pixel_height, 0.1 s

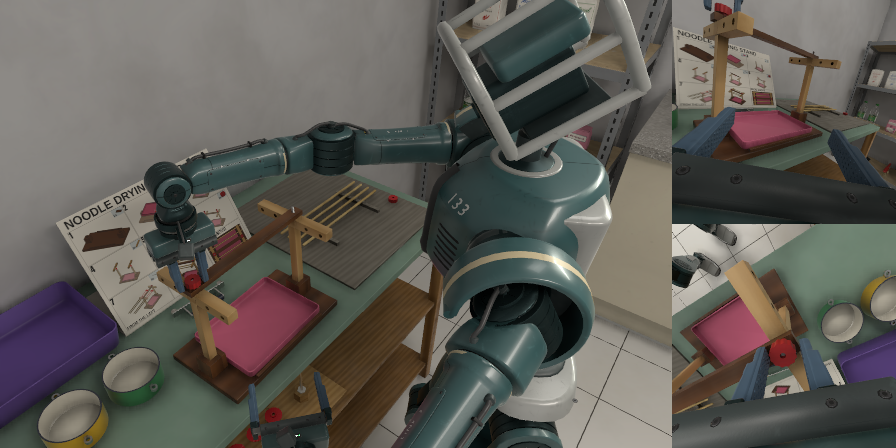R -274 656 702, 0 100 1, -80 1 -60, 37. L -101 809 578, -23 -12 97, 97 3 23, 110. Base. Camera 932, -1 60 80, 100 1 0

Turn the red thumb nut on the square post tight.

R190278276500440500500 L284385123500500500500 B500500500
